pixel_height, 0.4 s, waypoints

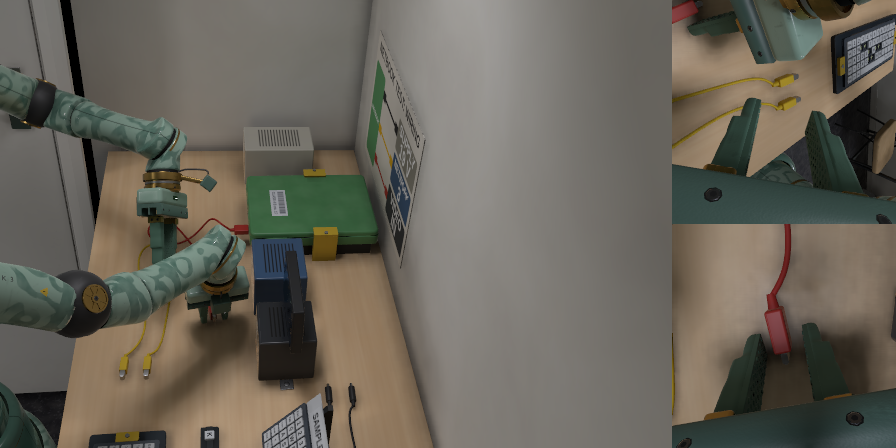R -144 1049 979, -9 97 22, 94 1 34, 29. L -230 918 986, 10 72 -69, -28 -65 -71, 36. Base. Camera 1064, 5 64 77, 100 -8 0

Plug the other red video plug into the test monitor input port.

R213312017500500500471 L163256146501499499500 B500500500
